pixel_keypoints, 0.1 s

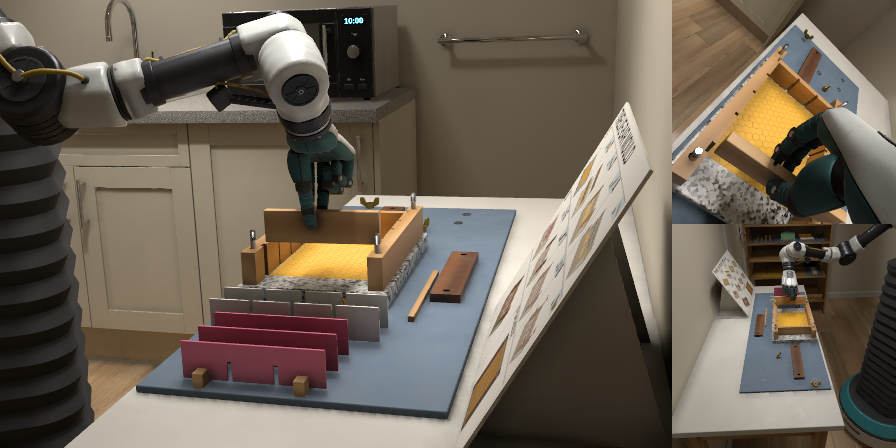R -30 -10 1162, 5 97 22, 22 -23 95, 7, tips 16 34 125, 24 56 125, 7 55 125, -10 43 56, -22 42 51. Base. Camera 387, -4 -97 -24

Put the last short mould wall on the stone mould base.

R469354502472491504476486498t500515496i499495498m498492496r500500500l500500500
